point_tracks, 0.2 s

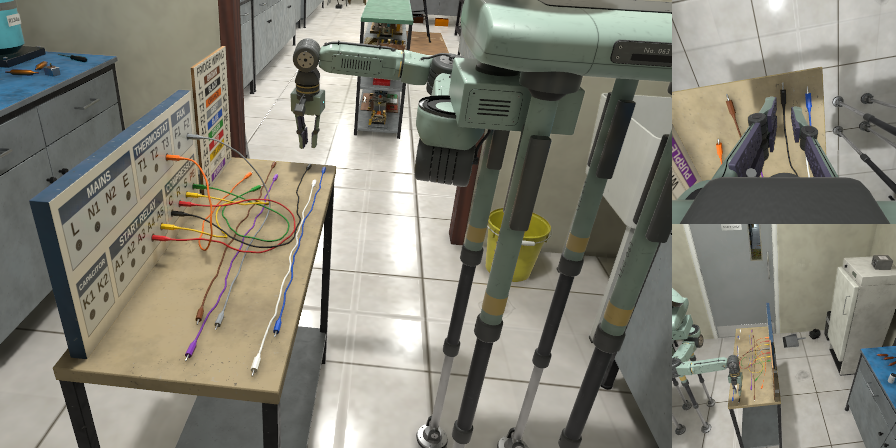R -77 -238 1516, -1 80 60, 96 17 -20, 18. Base. Camera 1410, 4 -87 -49
0: (307.1, 100.0, 1.443)
1: (301.5, 138.6, 1.519)
2: (314.4, 140.4, 1.512)
base: (0.000, 0.000, 0.000)

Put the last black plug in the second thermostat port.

0: (306.1, 112.9, 1.454)
1: (300.3, 150.7, 1.530)
2: (313.2, 152.4, 1.523)
